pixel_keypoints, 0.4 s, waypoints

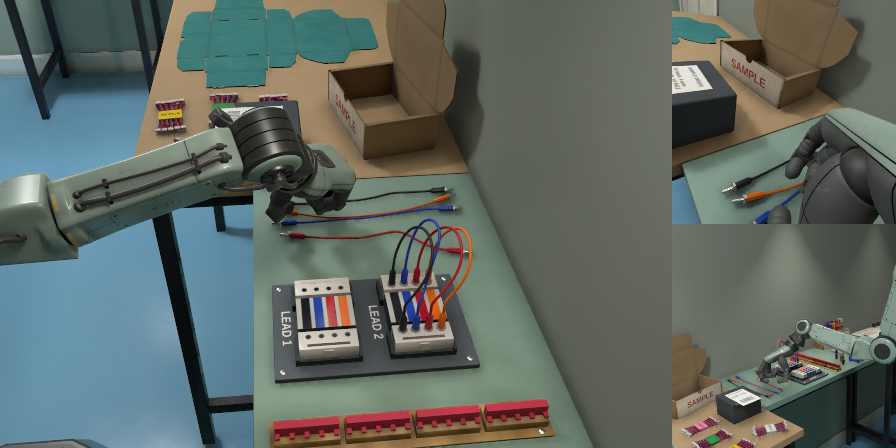R -53 -27 970, -24 55 80, 74 -42 52, 18, tips 22 30 129, 23 83 130, 8 52 89, -13 48 80. Base. Camera 633, 1 -77 -64

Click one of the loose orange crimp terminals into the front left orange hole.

R480415516450490517472473518t500500500i500500500m500500500r500500500 B500500500
